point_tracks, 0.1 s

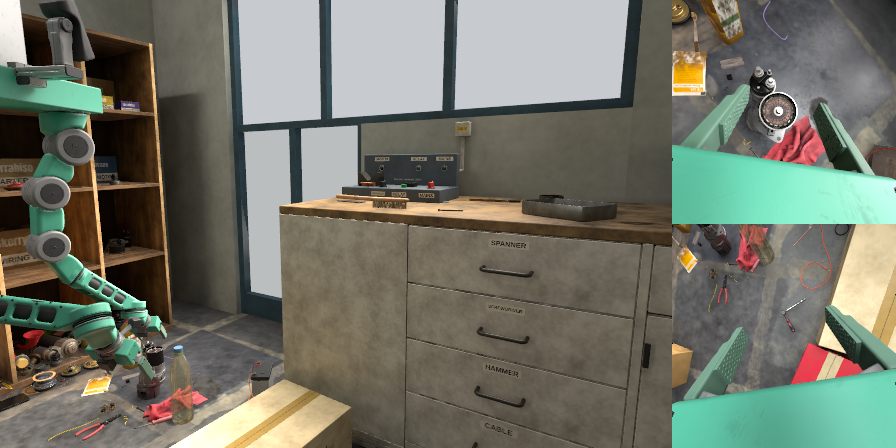R -555 398 1144, 2 72 69, 99 10 -14, 104. L -764 467 1770, -5 62 79, 100 -3 8, 86. Base. Camera 988, -1 -99 -15
0: (111.9, 347.7, 1.061)
1: (108.0, 367.6, 1.152)
2: (150.4, 374.3, 1.135)
10: (142.8, 322.7, 1.675)
11: (164.8, 334.6, 1.774)
12: (138.6, 335.8, 1.766)
base: (0.000, 0.000, 0.000)

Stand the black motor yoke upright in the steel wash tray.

0: (112.2, 347.6, 1.061)
1: (108.3, 367.4, 1.153)
2: (150.6, 374.2, 1.136)
10: (144.7, 329.5, 1.687)
11: (166.2, 341.2, 1.786)
12: (140.0, 342.3, 1.776)
